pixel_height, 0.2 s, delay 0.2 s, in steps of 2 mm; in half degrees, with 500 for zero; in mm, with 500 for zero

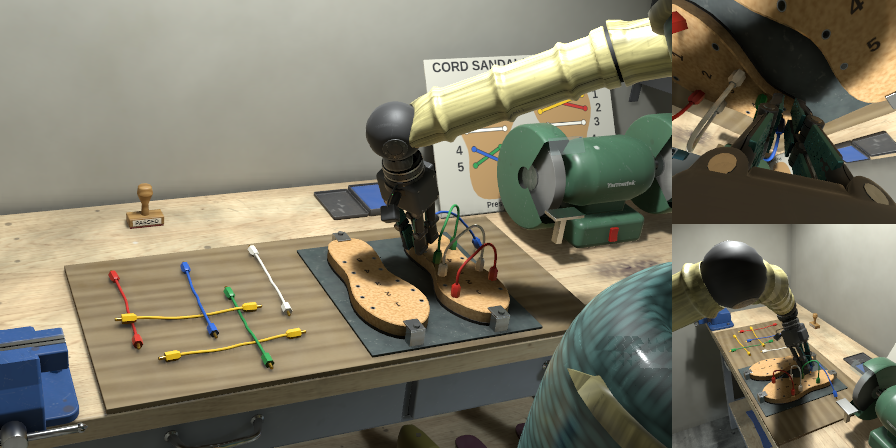R 197 724 1393, 29 90 31, -73 0 68, 13. Camera 1652, 4 46 89, 100 -8 0

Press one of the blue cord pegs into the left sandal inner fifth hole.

R418236463500500500487
